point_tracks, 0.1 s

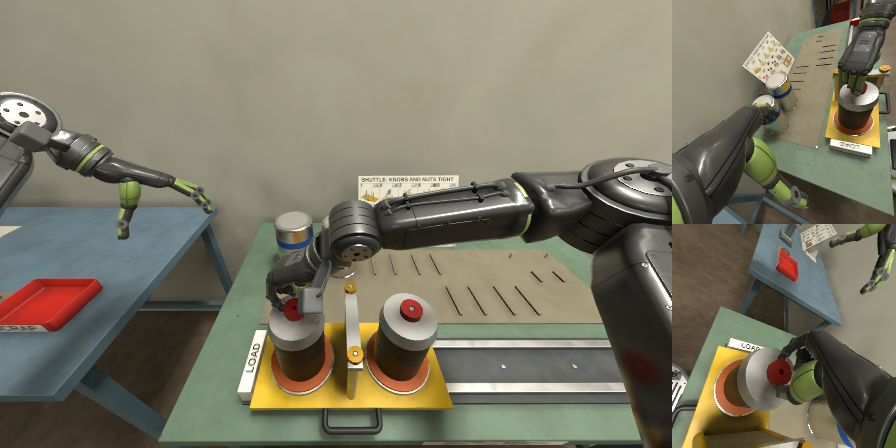R -79 157 425, 0 82 58, -94 -19 27, 21, tips 8 22 125, 22 71 126, 6 45 69, -10 41 62, -21 40 55. L -330 -2 446, 15 91 39, -77 36 -53, 96, tips 15 24 116, 21 -118 116, 4 -119 118, -13 -119 114, -28 -116 94. Base. Head 0 34. Camera 621, 0 -82 -57
0: (284.8, 260.0, 0.356)
1: (303.0, 308.7, 0.419)
2: (283.6, 302.4, 0.431)
3: (0.008, 0.022, 0.125)
4: (0.022, 0.071, 0.126)
5: (0.006, 0.045, 0.069)
6: (-0.010, 0.041, 0.062)
7: (-0.021, 0.040, 0.055)
10: (139.6, 160.7, 0.399)
11: (132.8, 233.0, 0.415)
12: (200.8, 212.3, 0.477)
13: (0.015, 0.024, 0.116)
14: (0.021, -0.118, 0.116)
15: (0.004, -0.119, 0.118)
16: (-0.013, -0.119, 0.114)
17: (-0.028, -0.116, 0.094)
base: (0.000, 0.000, 0.000)
head: (0.001, 0.600)

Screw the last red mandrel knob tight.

0: (284.9, 259.9, 0.355)
1: (299.8, 307.6, 0.421)
2: (286.9, 303.3, 0.429)
3: (0.020, 0.038, 0.121)
4: (0.017, 0.055, 0.122)
5: (0.006, 0.045, 0.068)
10: (139.6, 160.6, 0.399)
11: (132.8, 233.0, 0.415)
12: (200.9, 212.3, 0.477)
13: (0.014, 0.024, 0.116)
15: (0.004, -0.120, 0.117)
head: (0.003, 0.600)
